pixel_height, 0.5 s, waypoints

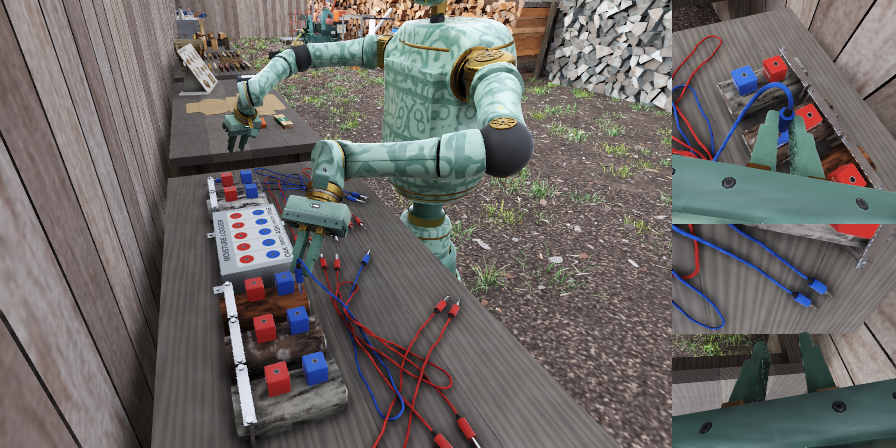R -330 444 1237, -38 88 28, -72 -9 -69, 30. L -57 405 531, -26 64 -72, -94 0 35, 12. Base. Camera 578, 0 51 86, 100 0 0

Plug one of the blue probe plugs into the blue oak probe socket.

R224165074504435516500 L297282149490505504488 B500500500
